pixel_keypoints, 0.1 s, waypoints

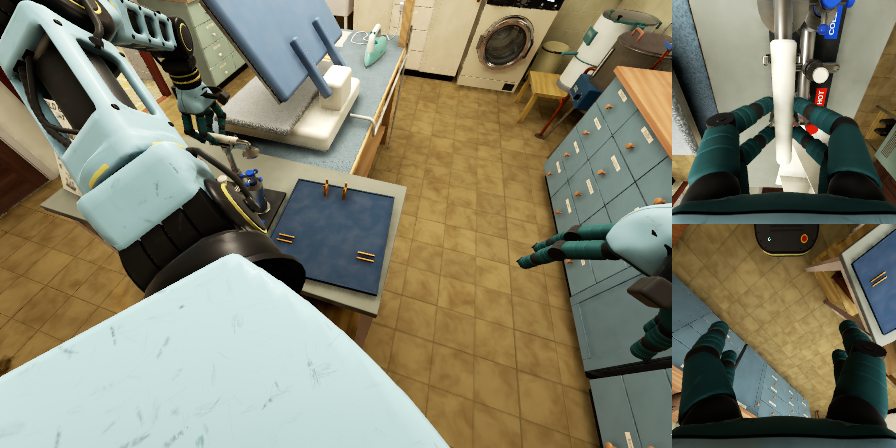R 302 81 313, 0 60 80, -59 -65 48, 112, tips 19 -66 131, 19 66 131, -19 66 131, -19 -66 131. L -327 -232 687, 0 60 80, -27 77 -58, 15, tips 18 15 131, 19 -16 131, -19 -16 131, -19 16 131. Base. Head 54 53. Camera 632, 0 -59 -81

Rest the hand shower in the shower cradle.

R858517498814671499698542499 L356300501374371507378365495t500497499i500505498m500505498r500495498 B500501500 E497500
